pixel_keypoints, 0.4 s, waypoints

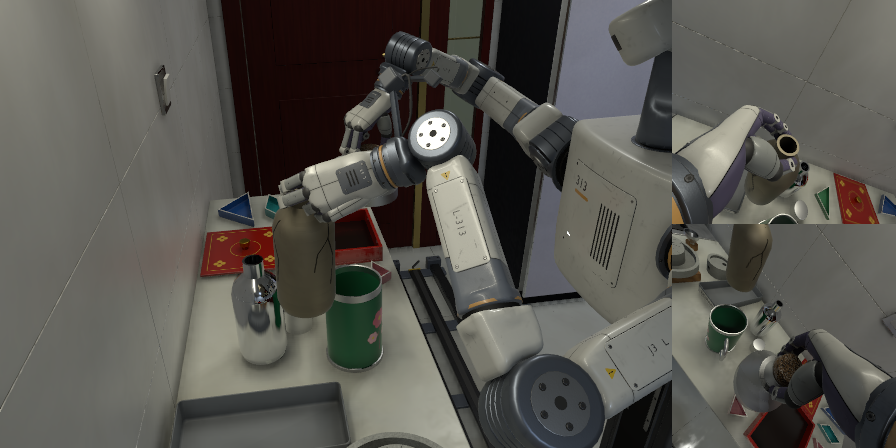R 67 -128 1105, 4 88 48, -86 27 -43, 42, tips 15 17 124, 24 74 125, 6 74 125, -10 43 56, -22 42 51. L -49 -48 797, -47 16 87, 81 -31 50, 30, tips 15 -24 124, 23 -68 125, 6 -70 125, -10 -42 57, -22 -41 51. Base. Camera 750, -4 -88 -48

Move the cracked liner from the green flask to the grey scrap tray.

R531318500541401497522408503t502528493i498486497m500486496r499500501l501499501 L476499447441517443420533447t503471491i498515495m500515495r500501500l501501500 B500500500
